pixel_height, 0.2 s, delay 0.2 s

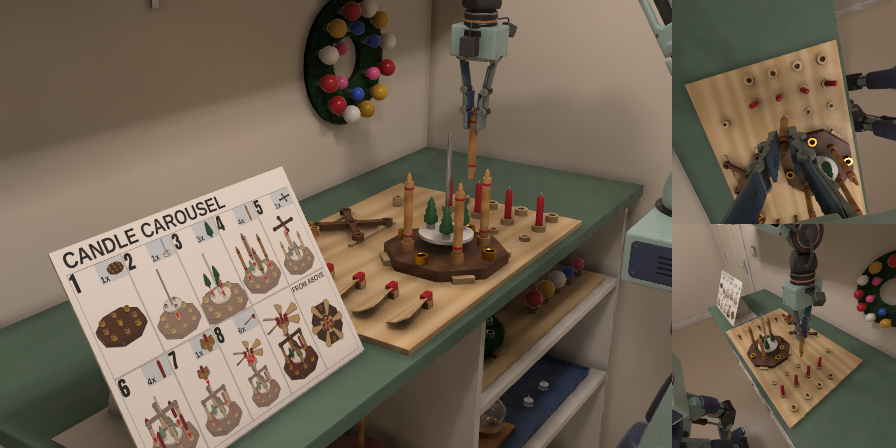R 271 420 1717, -1 100 0, 81 1 -59, 14. Base. Camera 649, 0 35 94, 100 0 0

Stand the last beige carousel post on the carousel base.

R446139212499500500486 B500500500
